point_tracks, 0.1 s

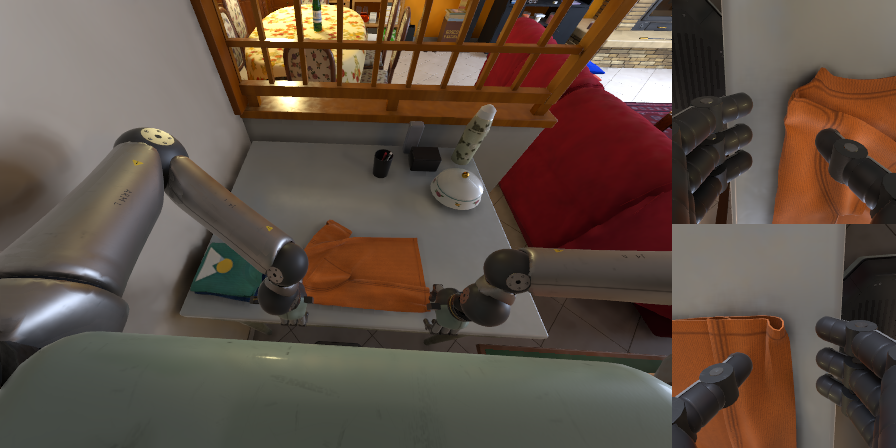R 275 241 627, 1 40 92, -6 91 -40, 44, tips 0 -31 145, 23 30 147, 0 30 147, -23 30 147. L -107 226 643, 1 39 92, 5 -92 39, 43, tips 0 31 145, 23 -30 146, 0 -30 147, -23 -30 146. Base. Head 3 56. Camera 723, 0 -56 -83
0: (453.8, 306.7, 0.517)
1: (432.0, 297.3, 0.639)
2: (434.8, 321.7, 0.614)
3: (0.000, -0.031, 0.145)
4: (0.023, 0.030, 0.147)
5: (0.000, 0.030, 0.147)
6: (-0.023, 0.030, 0.147)
10: (289.5, 298.0, 0.533)
11: (298.9, 290.2, 0.656)
12: (296.3, 313.5, 0.631)
13: (0.000, 0.031, 0.145)
14: (0.023, -0.030, 0.146)
15: (0.000, -0.030, 0.147)
16: (-0.023, -0.030, 0.146)
base: (0.000, 0.000, 0.000)
head: (0.054, 0.977)

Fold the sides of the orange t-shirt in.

0: (458.0, 297.1, 0.504)
1: (435.1, 291.5, 0.626)
2: (438.5, 316.2, 0.598)
3: (0.000, -0.031, 0.144)
6: (-0.023, 0.030, 0.146)
10: (289.1, 289.3, 0.519)
11: (298.6, 284.4, 0.642)
12: (296.0, 308.3, 0.614)
13: (0.000, 0.032, 0.145)
